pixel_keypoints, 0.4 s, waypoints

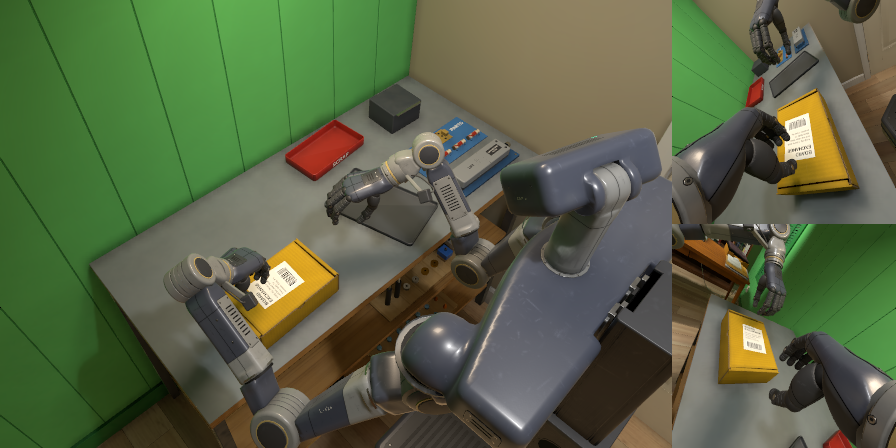R 28 -12 1258, -32 66 68, -91 -4 -40, 47, tips 15 16 124, 21 78 125, 4 78 125, -13 78 121, -27 80 109. L -174 133 1184, 4 55 83, -52 72 -46, 30, tips 15 -24 124, 21 -69 125, 4 -69 125, -13 -70 121, -28 -72 110. Base. Camera 1147, -1 -64 -77

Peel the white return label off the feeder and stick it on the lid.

R530435502525492502497490500t500500500i500500500m500500500r500500500l500500500 L372599434383648447396606448t500506500i500494500m500495500r500495500l501495500 B500500500
